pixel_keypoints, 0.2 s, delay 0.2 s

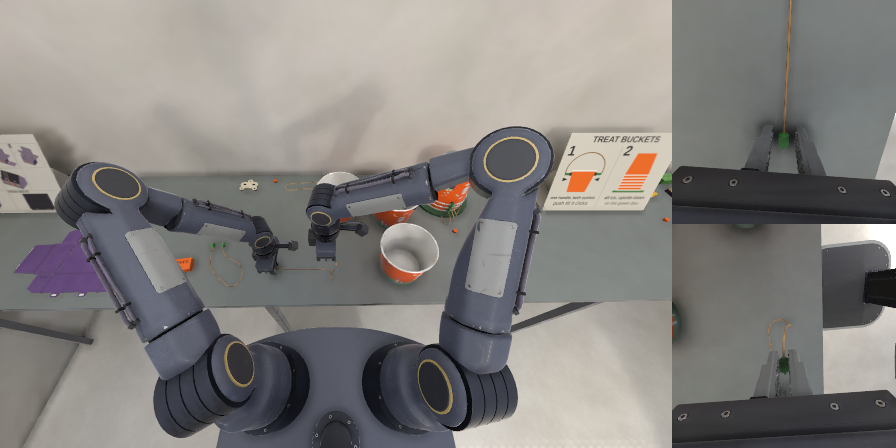R -24 89 679, 0 58 81, 0 81 -58, 10. L -214 152 828, 0 58 81, -4 81 -58, 25. Base. Head 0 54. Camera 777, 0 -58 -81

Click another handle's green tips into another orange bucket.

R489510500491540496490550504 L430538501438567510439560493 B500500500 E500500
